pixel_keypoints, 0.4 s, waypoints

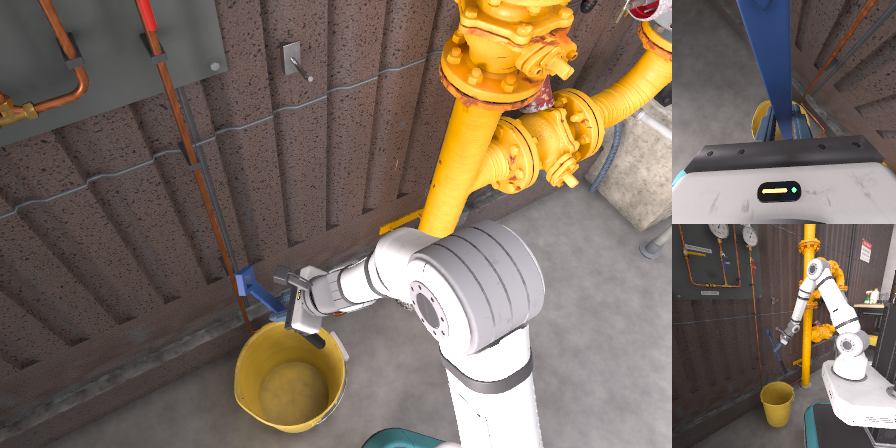R -110 163 980, -61 29 74, 13 -88 46, 22. Camera 1568, 2 -54 -84

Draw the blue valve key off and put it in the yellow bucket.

R455639582425671575425656566
